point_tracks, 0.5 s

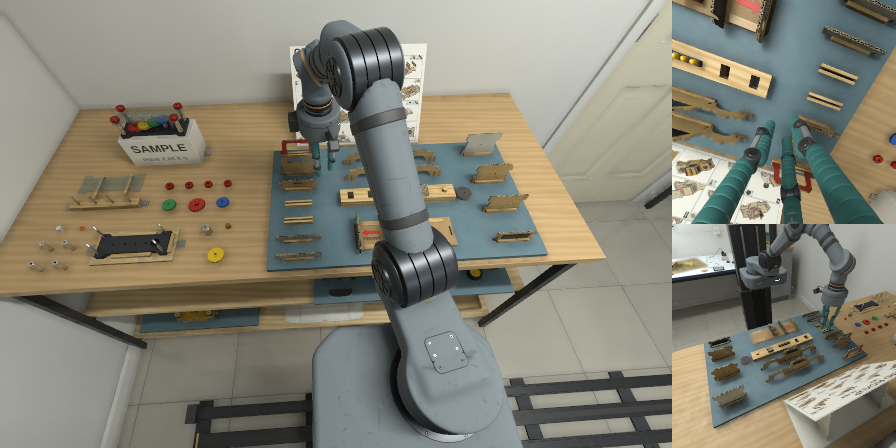R -38 -160 878, 1 51 86, -42 78 -46, 28. Base. Camera 775, 0 -54 -84
0: (319.1, 132.8, 0.775)
1: (325.1, 159.5, 0.889)
2: (317.6, 171.6, 0.867)
base: (0.000, 0.000, 0.000)

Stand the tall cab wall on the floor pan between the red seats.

0: (291.3, 115.1, 0.809)
1: (296.5, 141.3, 0.925)
2: (295.8, 154.0, 0.902)
